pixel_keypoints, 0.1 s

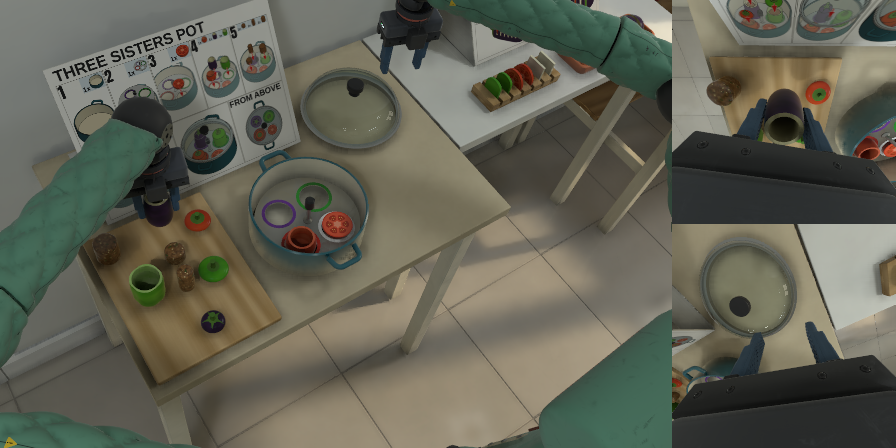R 128 -317 1373, -10 55 83, 95 -20 24, 58. L -307 -30 1198, -10 55 83, 93 -24 27, 47. Base. Camera 1917, 10 -55 -83

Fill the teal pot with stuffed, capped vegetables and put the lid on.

R575188500545265500581256500 L344392498367450499332467497 B500500500
